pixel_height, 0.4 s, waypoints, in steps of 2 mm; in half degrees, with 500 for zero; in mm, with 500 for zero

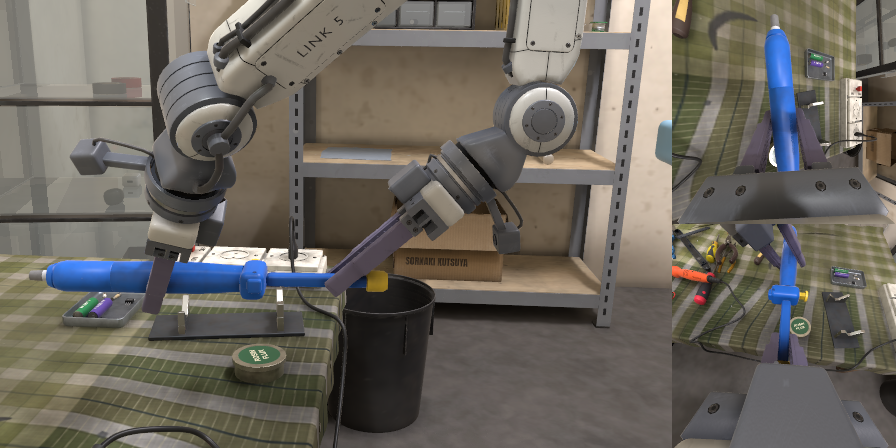R 6 234 658, -74 67 0, 0 0 100, 14. L -178 247 665, -33 79 51, 0 -54 84, 31. Camera 780, 0 26 97, 100 -1 0

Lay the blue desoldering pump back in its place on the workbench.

R338278273500500500486 L156284267500500500534
